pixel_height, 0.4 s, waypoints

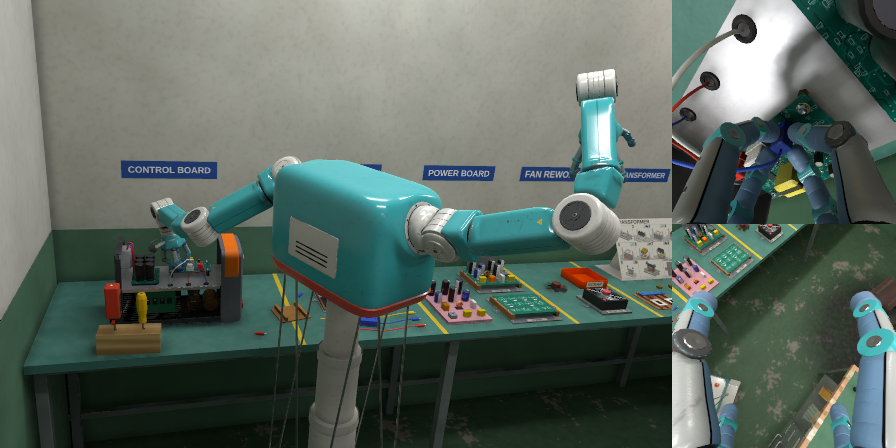R 622 218 1249, 45 74 50, 33 38 -86, 126, tips 0 -73 123, 72 0 123, 0 72 123, -72 0 123. L -495 815 1837, 22 97 8, -94 23 -24, 17, tips 0 14 122, 14 0 122, 0 -16 122, -13 0 122. Base. Camera 1011, 3 32 95, 100 -8 0

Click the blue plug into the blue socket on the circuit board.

R601158792m500500500r500500500 L178264195500500500539t500517501i518500501m500477500r482500501 B500500500
